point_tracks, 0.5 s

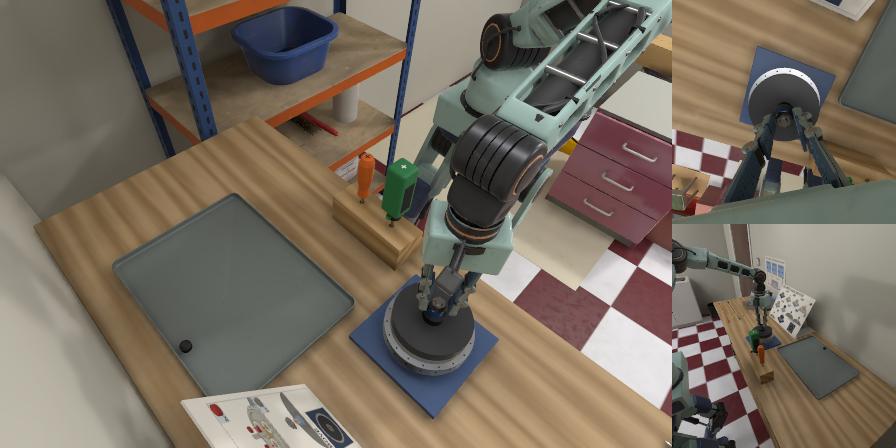R 158 114 620, -1 64 77, -98 -16 12, 31. Base. Camera 697, 2 -64 -77
0: (458.1, 251.7, 0.528)
1: (456.3, 301.4, 0.617)
2: (422.1, 295.2, 0.624)
base: (0.000, 0.000, 0.000)

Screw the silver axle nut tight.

0: (457.9, 251.2, 0.529)
1: (450.5, 288.7, 0.631)
2: (427.4, 307.0, 0.611)
